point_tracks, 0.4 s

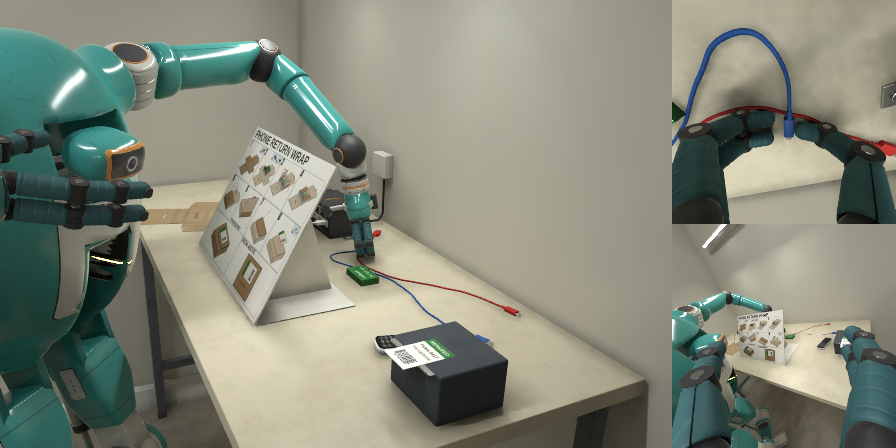R -238 -51 562, 53 -18 83, 79 44 -42, 126, tips 0 -75 146, 12 74 147, -12 74 147. L 68 66 1345, 17 94 31, 3 -32 95, 19, tips 0 19 130, 12 -17 130, -12 -18 131. Base. Camera 497, 1 -95 -32
0: (-57.2, 184.3, 0.463)
1: (34.8, 138.4, 0.592)
2: (131.3, 201.7, 0.531)
3: (0.000, -0.075, 0.146)
4: (0.012, 0.074, 0.147)
5: (-0.012, 0.074, 0.147)
10: (356.9, 201.6, 1.307)
11: (365.3, 249.1, 1.363)
12: (365.6, 255.4, 1.326)
13: (0.000, 0.019, 0.130)
14: (0.012, -0.017, 0.130)
15: (-0.012, -0.018, 0.131)
base: (0.000, 0.000, 0.000)

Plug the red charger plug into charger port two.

0: (-56.7, 183.9, 0.463)
1: (35.2, 138.1, 0.593)
2: (131.7, 201.4, 0.532)
10: (359.7, 201.7, 1.308)
11: (366.9, 249.3, 1.364)
12: (367.3, 255.8, 1.327)
14: (0.012, -0.020, 0.132)
